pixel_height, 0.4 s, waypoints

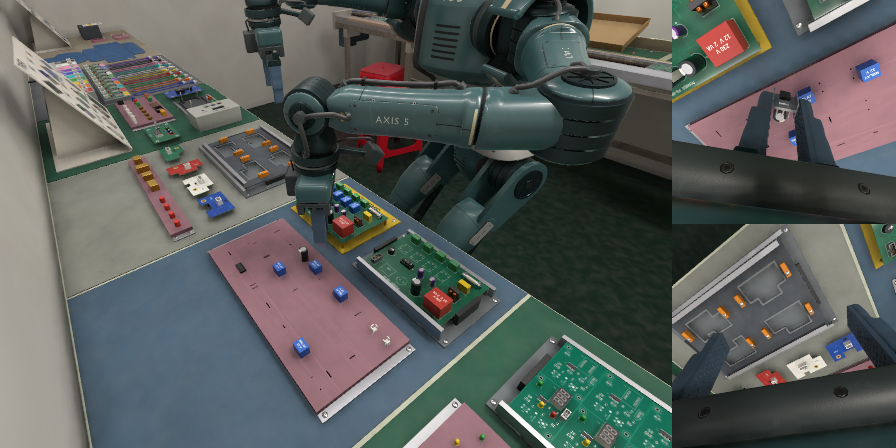R -144 249 781, 0 100 0, 29 0 -96, 110. L -40 376 447, -1 100 0, -7 0 -100, 22. Base. Camera 454, -2 63 77, 100 4 0

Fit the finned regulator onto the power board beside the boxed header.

R273087205 L374241076500436500490
